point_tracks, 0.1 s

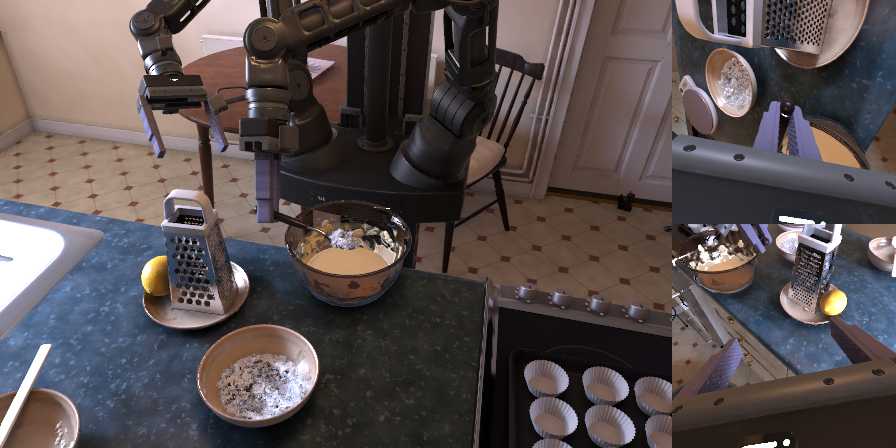R -264 -142 1011, 37 89 -25, -80 17 -58, 110. L -106 -14 858, 0 100 6, 26 -5 96, 12. Camera 1551, 0 -81 -59
0: (171.8, 91.1, 1.042)
1: (223.7, 142.5, 1.049)
2: (156.5, 148.6, 0.973)
10: (267.0, 136.5, 0.852)
11: (271.1, 213.7, 0.874)
12: (263.2, 214.5, 0.843)

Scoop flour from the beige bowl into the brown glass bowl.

0: (171.8, 91.1, 1.042)
1: (223.7, 142.6, 1.049)
2: (156.5, 148.6, 0.973)
10: (276.3, 136.5, 0.844)
11: (274.0, 212.9, 0.874)
12: (269.8, 214.6, 0.855)
